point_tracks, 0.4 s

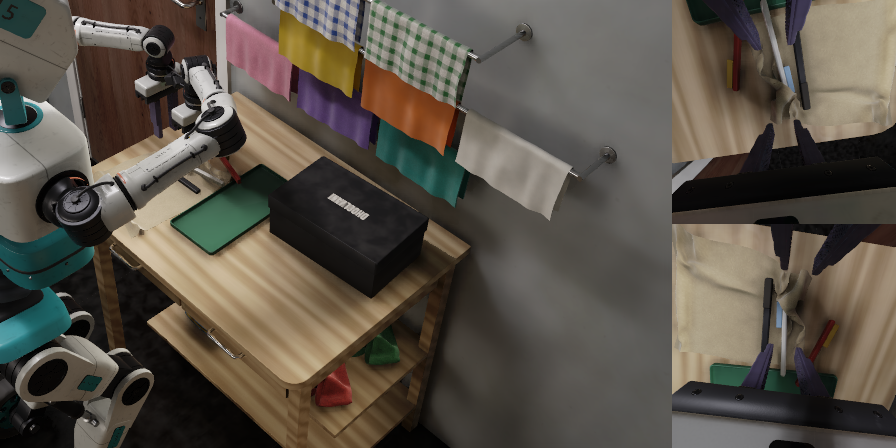R -333 -166 2161, -7 71 70, 69 -47 55, 40. L -434 -243 2231, -7 72 70, -69 47 -55, 37. Base. Camera 1480, 7 -71 -70
0: (198.4, 117.3, 2.077)
1: (190.9, 161.2, 2.144)
2: (209.6, 150.9, 2.177)
10: (161.7, 88.9, 2.148)
11: (156.0, 132.2, 2.215)
12: (173.9, 123.1, 2.247)
base: (0.000, 0.000, 0.000)

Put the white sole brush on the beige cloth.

0: (198.5, 120.8, 2.084)
1: (193.6, 163.9, 2.153)
2: (207.9, 154.9, 2.181)
10: (163.5, 94.9, 2.151)
11: (155.7, 138.9, 2.215)
12: (177.6, 127.6, 2.254)
